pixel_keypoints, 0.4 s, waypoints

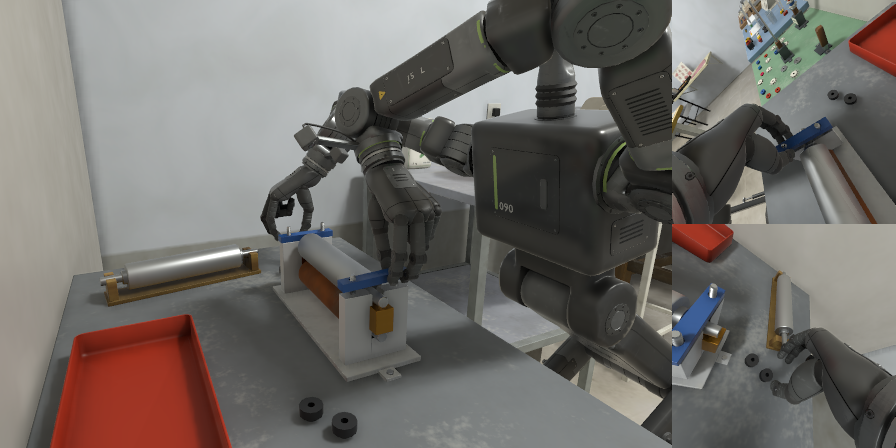R -95 17 913, 0 96 27, -98 6 -20, 36, tips 15 22 124, 24 73 125, 6 73 125, -10 40 66, -21 39 59. L 76 61 582, 0 96 26, -43 -24 87, 11, tips 16 -34 124, 25 -60 125, 7 -60 125, -10 -42 56, -22 -41 51. Base. Camera 340, 0 -96 -27

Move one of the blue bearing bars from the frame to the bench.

R455371460471464448442461476t500501500i500499500m500500500r500500500l500500499 L559407489552541482561547498t503475489i497515494m499513493r500501500l501501500 B500500500
